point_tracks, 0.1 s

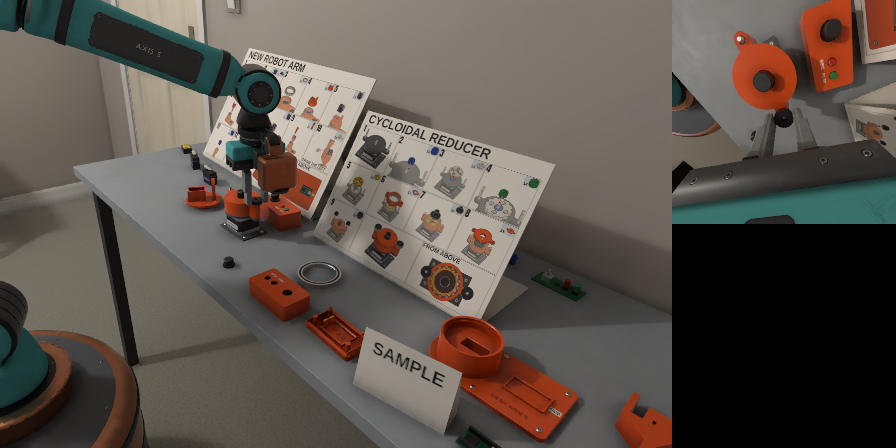R -168 -56 994, -7 89 45, 87 -17 47, 25. Camera 508, 5 -89 -45
0: (254.9, 141.2, 0.940)
1: (245.0, 197.9, 0.983)
2: (265.4, 194.8, 1.004)

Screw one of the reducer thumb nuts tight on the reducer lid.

0: (255.3, 140.7, 0.940)
1: (250.6, 195.3, 0.995)
2: (259.9, 196.4, 0.993)
